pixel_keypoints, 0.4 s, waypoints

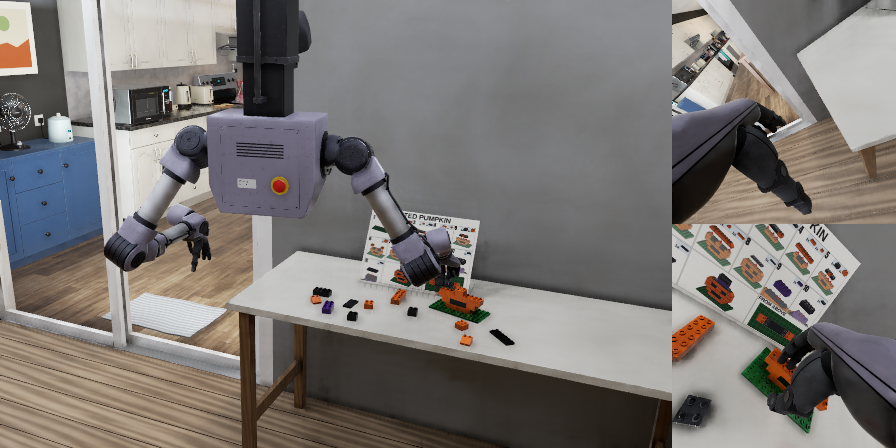R 362 208 2122, -2 95 31, 49 -26 83, 45, tips 15 17 124, 23 77 125, 5 76 125, -11 40 66, -27 38 59. L -474 134 2153, -2 95 30, -18 29 -94, 96, tips 15 12 123, 26 -105 124, 5 -106 125, -16 -106 122, -40 -102 103. Base. Camera 929, 2 -95 -30

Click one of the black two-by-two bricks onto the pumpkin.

R578564498574618494578606501t500499500i500500500m500500500r500500500l500500500 L363507500t500500500 B500500500
